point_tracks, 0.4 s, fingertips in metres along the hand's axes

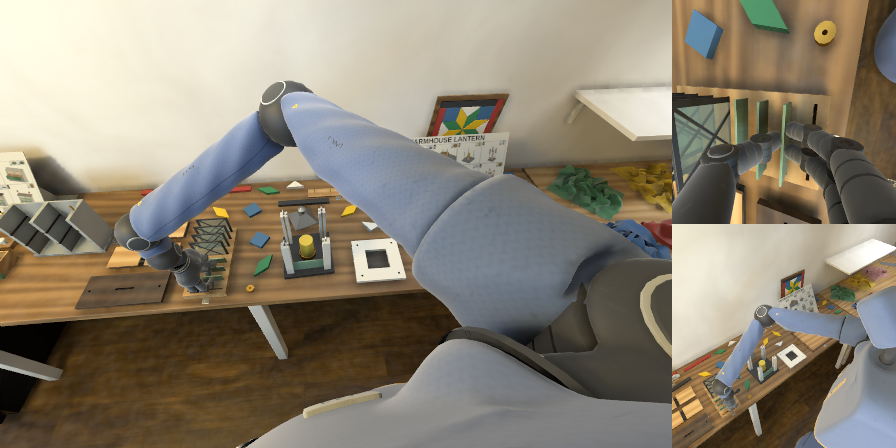R -434 177 940, -2 38 92, 8 92 -38, 1, tips 0 -13 176, 15 11 178, -15 11 178. Base. Camera 893, 0 -64 -77
0: (189.4, 267.4, 0.829)
1: (206.1, 272.8, 0.944)
2: (205.5, 279.0, 0.936)
3 thumb: (0.000, -0.013, 0.176)
4 index: (0.015, 0.011, 0.178)
5 middle: (-0.015, 0.011, 0.178)
base: (0.000, 0.000, 0.000)

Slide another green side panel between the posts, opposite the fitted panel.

0: (188.0, 265.2, 0.820)
1: (205.0, 271.0, 0.935)
2: (204.4, 277.0, 0.928)
3 thumb: (0.000, 0.006, 0.167)
4 index: (0.015, -0.004, 0.172)
5 middle: (-0.015, -0.003, 0.172)
